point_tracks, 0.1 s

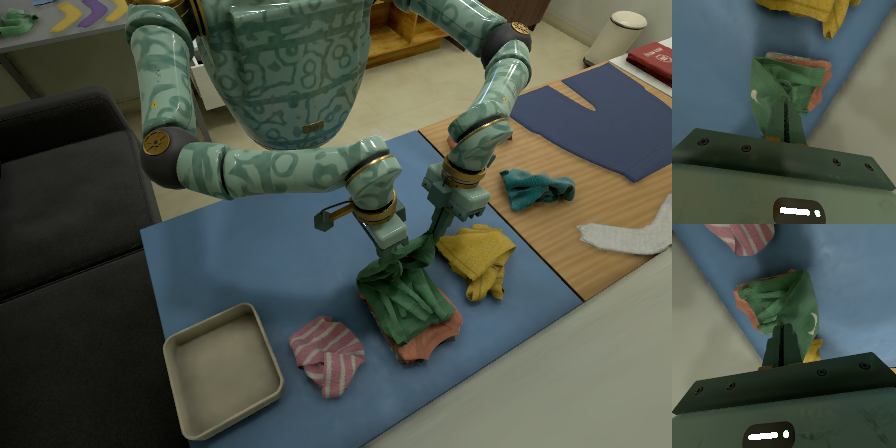R 89 53 612, 22 62 76, -41 -65 64, 3. L 199 10 646, -10 73 67, 47 63 -62, 3. Base. Camera 746, 2 -56 -83
0: (374.7, 209.5, 0.521)
1: (385.8, 255.6, 0.605)
2: (379.6, 247.0, 0.619)
10: (458.1, 177.8, 0.565)
11: (440.5, 232.1, 0.639)
12: (432.8, 224.6, 0.653)
base: (0.000, 0.000, 0.000)

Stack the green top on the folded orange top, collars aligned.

0: (381.6, 224.6, 0.520)
1: (393.8, 271.9, 0.598)
2: (386.9, 262.8, 0.614)
10: (463.3, 191.7, 0.565)
11: (448.4, 247.4, 0.632)
12: (439.5, 239.5, 0.649)
